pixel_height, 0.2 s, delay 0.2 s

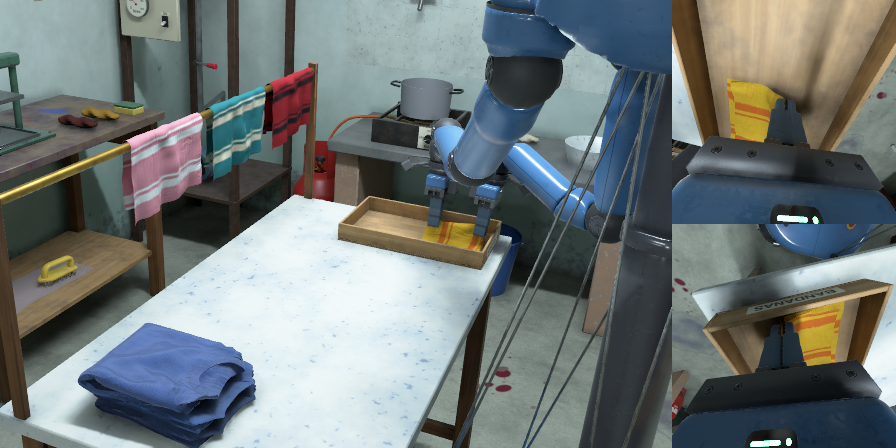R 388 716 1676, -12 99 -10, -38 -13 -92, 6. L 280 716 1722, -6 99 -14, 38 15 91, 2. Base. Camera 759, 2 39 92, 100 -5 0

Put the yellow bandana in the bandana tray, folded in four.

R479231036496499501501 L433222036496500502498 B500500500
